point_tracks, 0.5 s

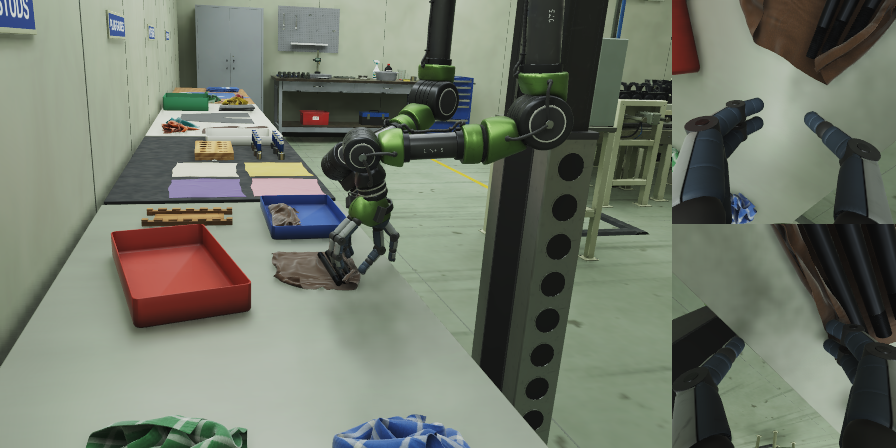R 83 71 1429, 2 95 31, -95 -7 30, 90, tips 0 -54 146, 12 53 147, -12 52 147. L 31 81 1206, -34 93 12, 82 24 52, 45, tips 0 32 146, 12 -30 146, -12 -30 147. Base. Camera 1316, 4 -96 -29
0: (368.8, 204.7, 1.393)
1: (391.2, 254.3, 1.413)
2: (347.5, 250.2, 1.446)
3: (0.000, -0.054, 0.146)
4: (0.012, 0.053, 0.147)
5: (-0.012, 0.052, 0.147)
10: (370.7, 207.6, 1.191)
11: (362.8, 265.5, 1.222)
12: (337.2, 259.2, 1.189)
13: (0.000, 0.032, 0.146)
14: (0.012, -0.030, 0.146)
15: (-0.012, -0.030, 0.147)
base: (0.000, 0.000, 0.000)

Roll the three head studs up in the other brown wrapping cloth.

0: (376.8, 205.6, 1.400)
1: (398.9, 254.9, 1.420)
2: (355.2, 250.9, 1.453)
5: (-0.012, 0.053, 0.147)
10: (370.7, 207.6, 1.191)
11: (363.0, 265.5, 1.223)
12: (337.2, 259.2, 1.189)
13: (0.000, 0.031, 0.146)
15: (-0.012, -0.030, 0.146)
